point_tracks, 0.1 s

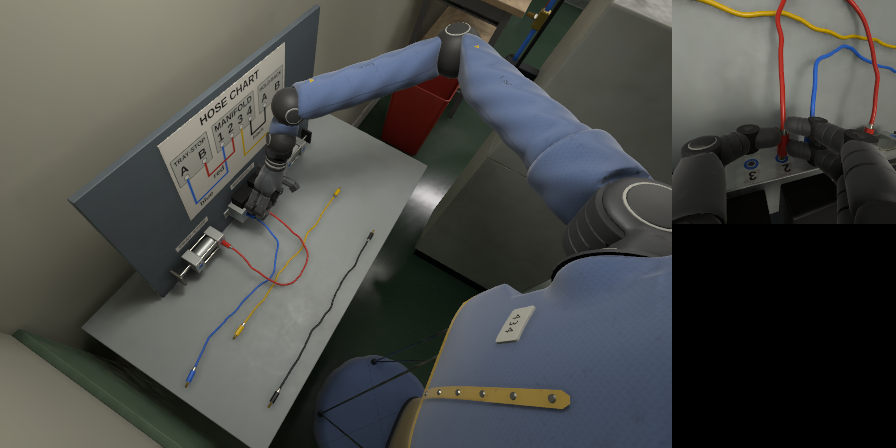R -227 -40 1074, -31 69 65, -41 52 -75, 4, tips 0 -15 158, 15 9 161, -15 13 160. Base. Camera 1011, 15 -49 -86
0: (269.8, 180.4, 0.997)
1: (264.7, 208.3, 1.083)
2: (260.3, 212.0, 1.065)
3: (0.000, -0.015, 0.158)
4: (0.015, 0.009, 0.161)
5: (-0.015, 0.013, 0.160)
base: (0.000, 0.000, 0.000)

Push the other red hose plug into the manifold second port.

0: (267.7, 179.3, 0.997)
1: (262.3, 207.5, 1.082)
2: (258.6, 210.6, 1.067)
3: (0.000, 0.002, 0.148)
4: (0.015, -0.007, 0.151)
5: (-0.015, -0.002, 0.152)
